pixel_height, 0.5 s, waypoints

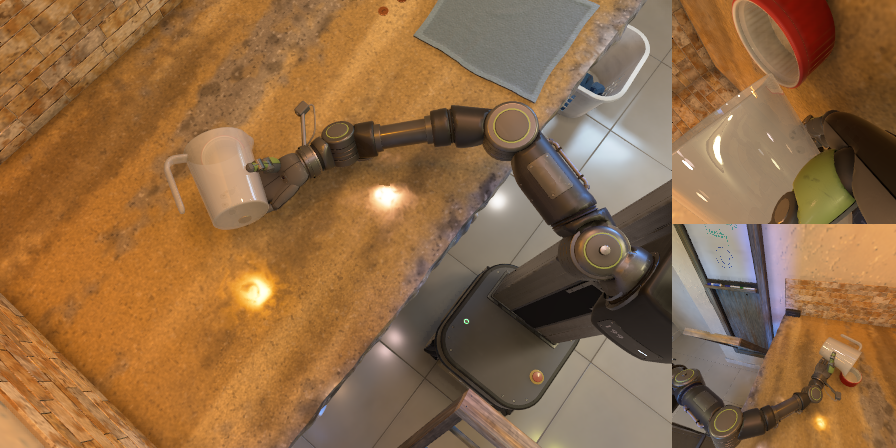R -181 858 337, -65 -61 -45, -56 79 -25, 83, tips 16 -10 110, 25 107 106, 6 106 113, -12 103 109, -29 96 92. Camera 969, 0 96 30, 100 0 0

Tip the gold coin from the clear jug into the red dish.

R233179123484500494500t499511501i500489504m500493502r501494502l500500500
